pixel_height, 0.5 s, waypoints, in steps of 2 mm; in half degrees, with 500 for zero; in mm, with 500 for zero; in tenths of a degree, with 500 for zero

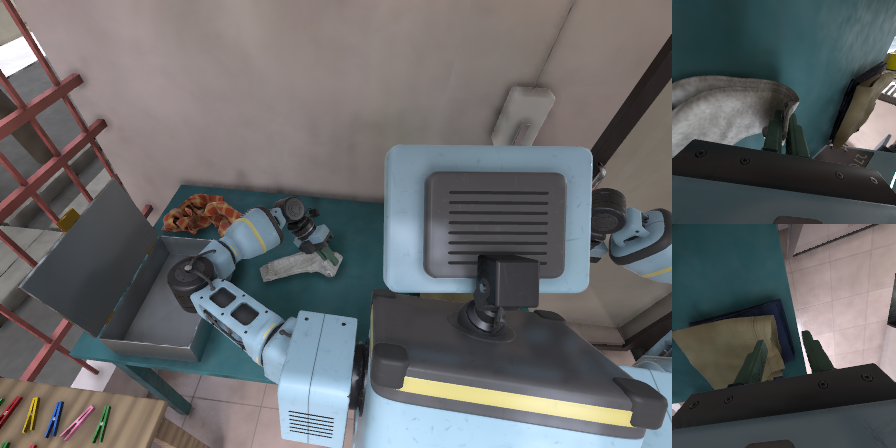R 538 666 463, 0 100 1, 99 1 -13, 49. L 4 809 589, 59 76 -28, 68 -66 -32, 7. Base. Camera 1569, 1 74 68, 100 -2 0

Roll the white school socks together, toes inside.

R550270452 L329261377490501478499 B500500500
